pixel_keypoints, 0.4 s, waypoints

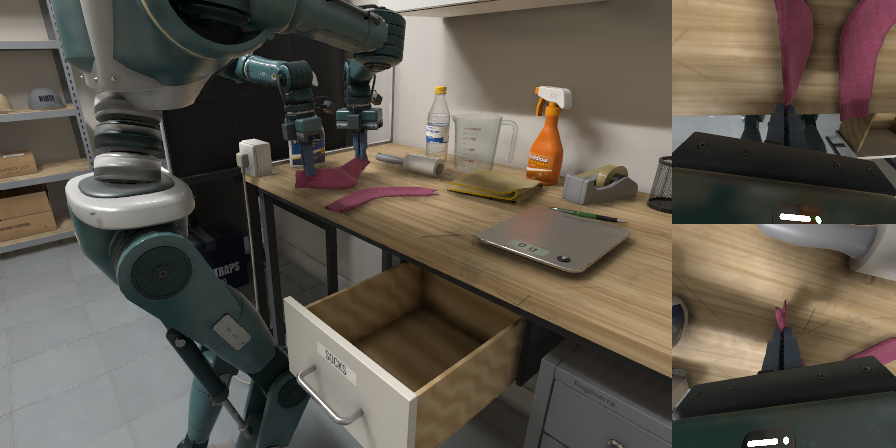R 66 -183 1092, 6 91 41, 91 12 -39, 3. L -63 -127 964, 12 93 34, 45 25 -86, 3. Base. Camera 1105, -3 -92 -38

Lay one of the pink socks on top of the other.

R549320448544390457548393456 L481331466490411472487410465 B500500500
